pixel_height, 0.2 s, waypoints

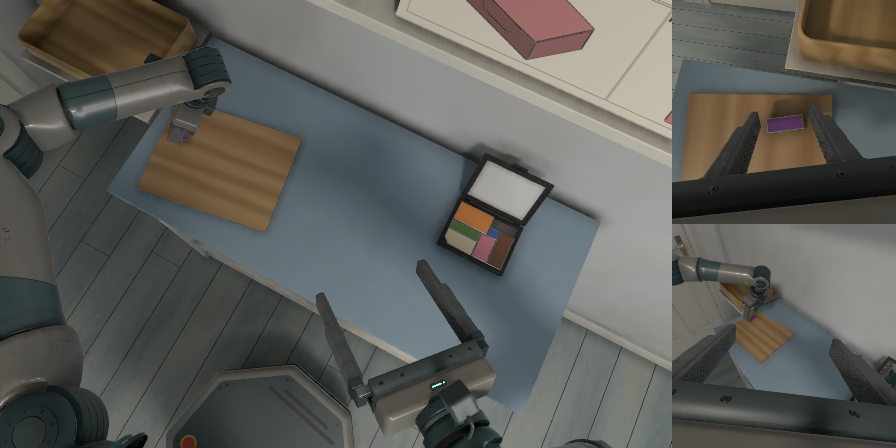R 50 634 88, -37 45 81, 93 17 33, 128. L -340 999 499, -46 89 8, 17 0 98, 66. Base. Camera 1045, 0 97 26, 100 0 0

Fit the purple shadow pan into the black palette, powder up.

R374288411500500500500 L177121046500500500500 B500500500
